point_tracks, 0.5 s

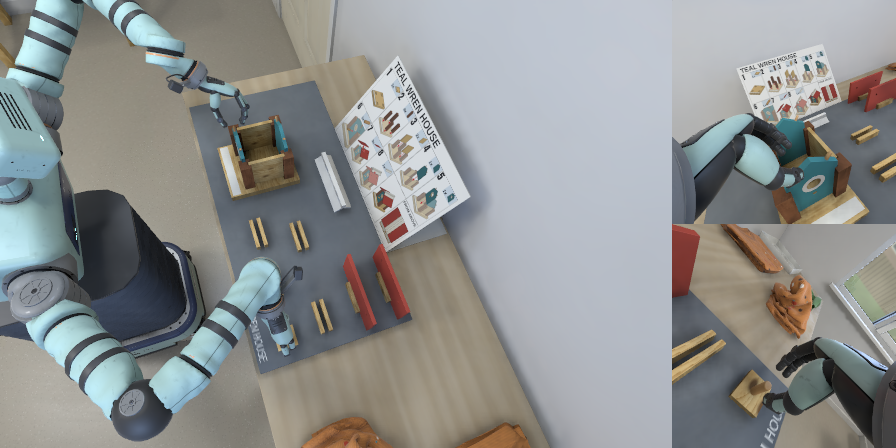R -118 252 923, -9 37 93, 33 89 -32, 32, tips 13 17 104, 20 62 105, 5 62 105. L -250 -250 982, 11 78 61, -94 28 -19, 29, tips 12 -19 104, 18 -60 106, 3 -60 105. Base. Camera 1044, 9 -38 -92
0: (281.6, 326.7, 0.811)
1: (280.0, 322.3, 0.931)
2: (286.7, 344.7, 0.914)
3: (0.013, 0.017, 0.104)
4: (0.020, 0.062, 0.105)
5: (0.005, 0.062, 0.105)
10: (217.9, 70.0, 0.909)
11: (222.1, 122.5, 0.977)
12: (241.9, 117.8, 0.987)
13: (0.012, -0.019, 0.104)
14: (0.018, -0.060, 0.106)
15: (0.003, -0.060, 0.105)
base: (0.000, 0.000, 0.000)

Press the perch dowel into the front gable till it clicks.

0: (282.1, 327.4, 0.811)
1: (280.5, 323.1, 0.931)
2: (287.2, 346.0, 0.913)
3: (0.013, 0.017, 0.105)
10: (217.8, 69.8, 0.909)
11: (222.0, 122.4, 0.977)
12: (241.8, 117.7, 0.987)
14: (0.018, -0.059, 0.106)
15: (0.003, -0.059, 0.105)
